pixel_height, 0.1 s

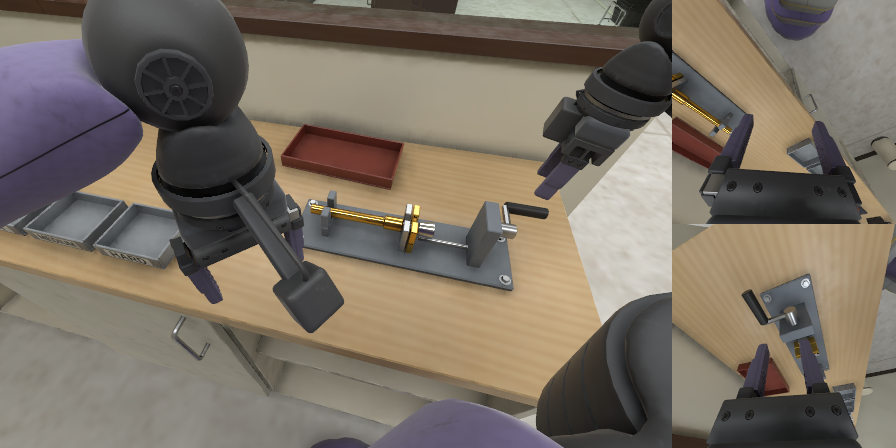R 266 253 289, -11 99 4, -47 -2 -88, 35. L -73 234 145, 0 100 0, -86 0 -51, 68. Camera 423, 0 76 65, 100 0 0

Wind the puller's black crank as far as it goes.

R567175162502484502500 L254268189500500500500
